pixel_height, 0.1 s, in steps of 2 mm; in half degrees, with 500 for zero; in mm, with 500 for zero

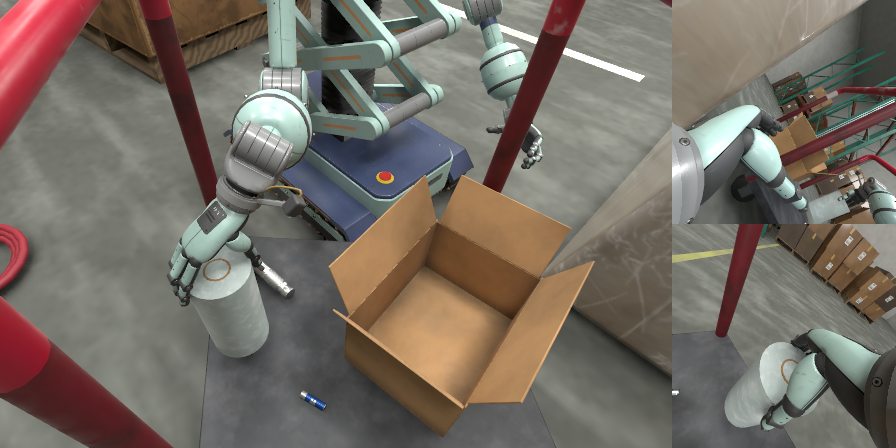R -168 531 356, 0 100 1, -82 1 -57, 96, tips 16 -8 123, 22 112 120, 4 107 126, -13 103 122. L 427 597 794, -80 -17 -57, -57 -3 82, 96, tips 15 12 123, 21 -106 124, 4 -106 125, -13 -107 122. Camera 935, 1 75 66, 100 -1 0

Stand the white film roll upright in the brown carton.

R223264226499494500488t500534500i499473507m500482500r501494501 L509141169500500500500
